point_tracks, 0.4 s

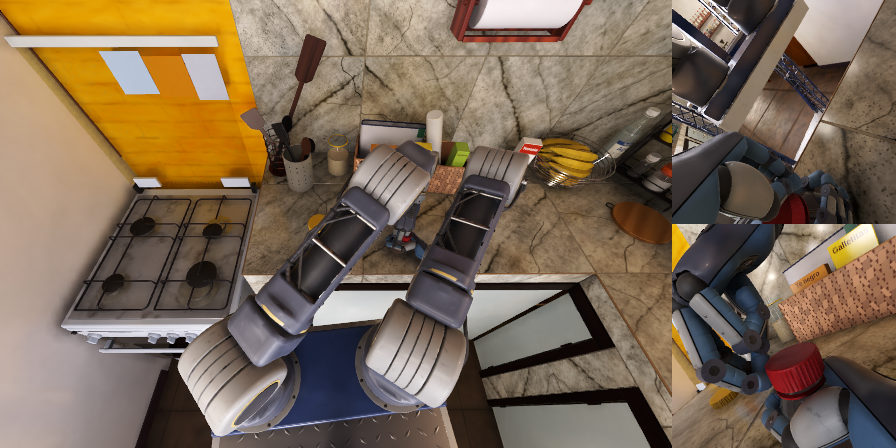R 163 56 824, -98 12 14, -2 -81 58, 0, tips 15 32 100, 19 43 101, 5 37 101, -10 46 100. L 180 29 786, -1 59 81, 28 -78 57, 0, tips 10 -45 98, 16 -41 103, 4 -49 103, -9 -36 46. Camera 742, 0 -58 -81
0: (426.9, 236.4, 0.807)
1: (387.7, 243.6, 0.818)
2: (386.8, 238.1, 0.830)
3: (0.015, 0.032, 0.100)
4: (0.019, 0.043, 0.101)
5: (0.005, 0.037, 0.101)
6: (-0.010, 0.046, 0.100)
10: (404.8, 207.2, 0.689)
11: (396.1, 230.1, 0.791)
12: (395.0, 235.5, 0.780)
13: (0.010, -0.045, 0.098)
14: (0.016, -0.041, 0.103)
15: (0.004, -0.049, 0.103)
16: (-0.009, -0.036, 0.046)

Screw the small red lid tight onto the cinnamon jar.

0: (425.1, 236.9, 0.807)
1: (385.9, 244.2, 0.818)
2: (385.1, 238.7, 0.830)
3: (0.017, 0.059, 0.086)
4: (0.017, 0.033, 0.097)
5: (0.004, 0.034, 0.099)
6: (-0.009, 0.043, 0.099)
10: (406.0, 207.5, 0.689)
11: (397.4, 230.2, 0.792)
12: (396.4, 235.6, 0.781)
13: (0.017, -0.065, 0.084)
14: (0.016, -0.029, 0.096)
15: (0.004, -0.031, 0.095)
